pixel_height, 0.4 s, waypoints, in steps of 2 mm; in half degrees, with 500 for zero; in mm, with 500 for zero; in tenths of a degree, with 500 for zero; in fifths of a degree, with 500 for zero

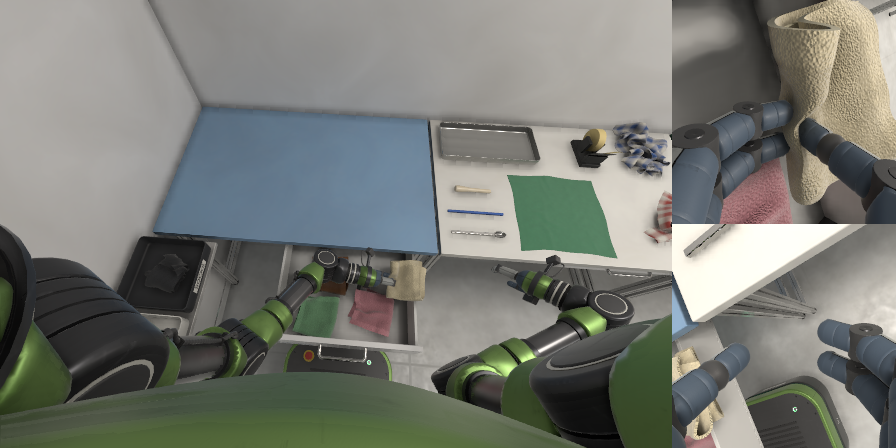R 475 800 244, -10 87 48, 86 31 -40, 43, tips 0 -31 145, 12 30 147, -12 29 147. L 165 926 270, 68 72 13, 68 -57 -46, 1, tips 0 15 144, 12 -3 145, -12 -2 144. Base. Head 6 63. Camera 1692, 0 89 45, 100 0 0

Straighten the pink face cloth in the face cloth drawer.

R505275446500500500499t500500500i500500500m500500500 L367278360506501499499t500471484i500522488m500520489 B500500500 E501500
